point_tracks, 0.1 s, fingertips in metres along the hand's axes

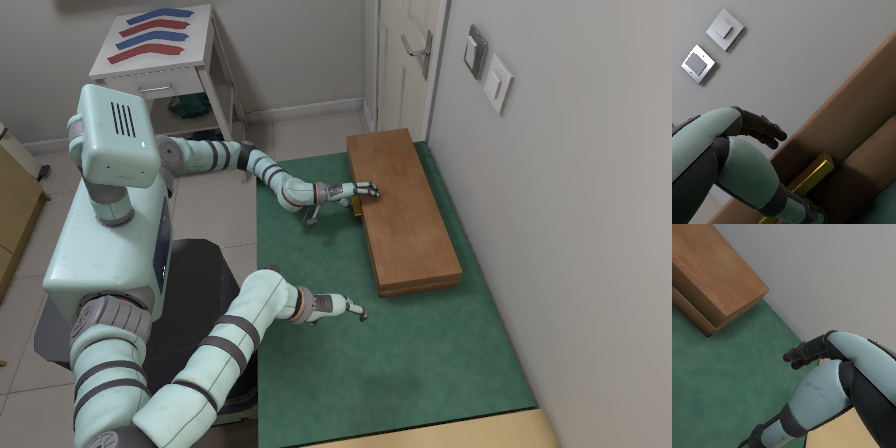R 2 191 772, 16 58 80, 98 -20 -5, 81, tips 13 -11 103, 18 88 105, 3 90 105. L 83 -62 1075, 74 33 58, -66 52 55, 73, tips 13 3 105, 18 -83 105, 4 -83 105. Base. Camera 883, -7 -60 -80
0: (325.5, 291.2, 0.676)
1: (311.7, 321.9, 0.774)
2: (360.3, 312.7, 0.770)
3 thumb: (0.013, -0.011, 0.103)
4 index: (0.018, 0.088, 0.105)
5 middle: (0.003, 0.090, 0.105)
10: (332.6, 184.7, 1.005)
11: (353.1, 210.0, 1.100)
12: (376.2, 191.8, 1.049)
13 thumb: (0.013, 0.003, 0.105)
14 index: (0.018, -0.083, 0.105)
15 middle: (0.004, -0.083, 0.105)
base: (0.000, 0.000, 0.000)

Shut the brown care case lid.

0: (325.9, 291.3, 0.676)
1: (312.0, 322.0, 0.774)
2: (360.6, 312.7, 0.770)
3 thumb: (0.013, -0.010, 0.103)
4 index: (0.018, 0.089, 0.105)
10: (327.6, 184.7, 1.003)
11: (347.7, 210.7, 1.101)
12: (372.5, 190.9, 1.046)
13 thumb: (0.014, 0.008, 0.104)
14 index: (0.018, -0.089, 0.104)
15 middle: (0.004, -0.089, 0.105)
